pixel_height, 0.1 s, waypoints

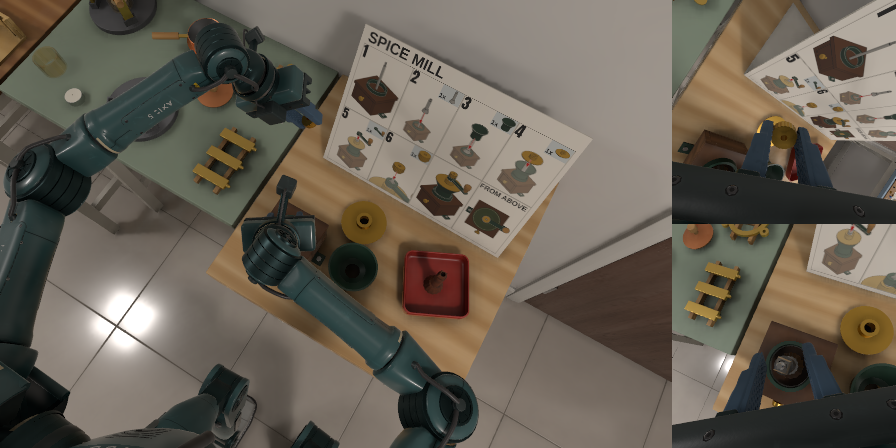R -92 782 272, -2 84 55, 100 0 4, 40. L -51 706 428, 50 86 4, 86 -50 -10, 25. Base. Camera 927, 0 95 32, 100 0 0

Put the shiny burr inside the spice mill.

R284213179500499500540 L307118221500500500491 B500500500
